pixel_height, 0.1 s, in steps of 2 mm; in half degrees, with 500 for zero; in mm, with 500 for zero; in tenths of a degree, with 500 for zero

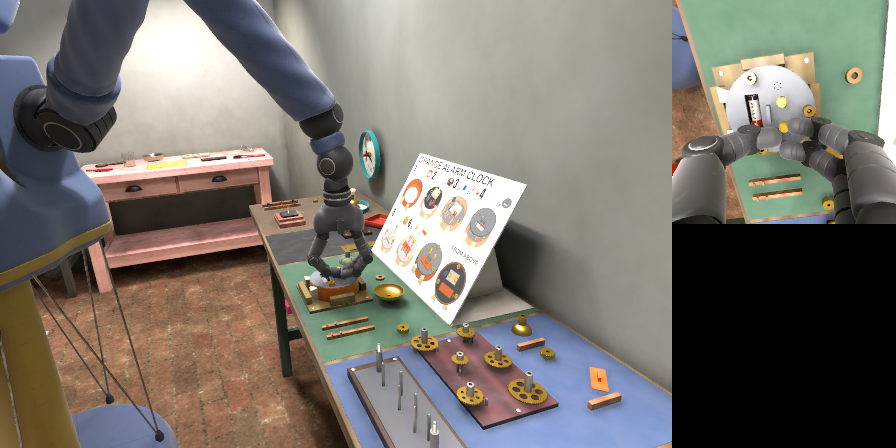R -10 426 899, 1 100 3, 100 -1 9, 0, tips 0 -14 159, 15 12 161, -15 6 158. Base. Camera 1281, -2 32 95, 100 6 0

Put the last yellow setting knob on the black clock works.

R341275428500500500502t500498500i500501500m500501500 B500500500
